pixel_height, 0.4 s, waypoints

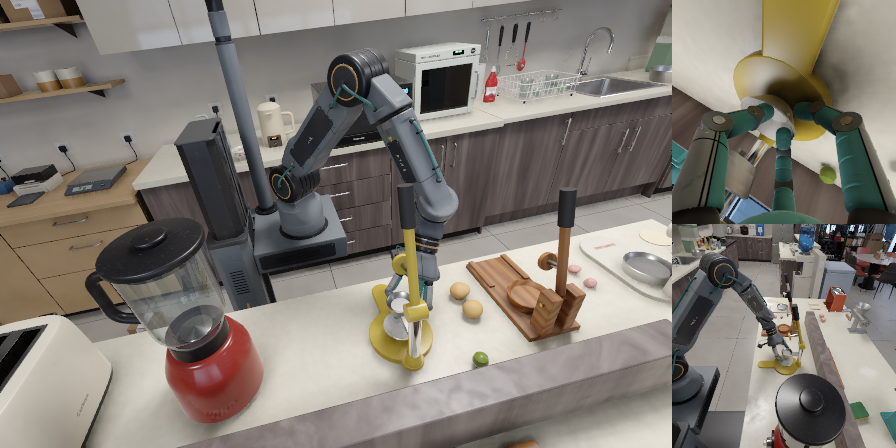R 101 577 489, -30 84 -45, 95 27 -13, 24, tips 0 -21 147, 18 10 147, -17 9 147. Camera 617, -6 54 84, 99 10 0

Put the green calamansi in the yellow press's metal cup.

R409305057500499500508t500495500i504503500m494503500
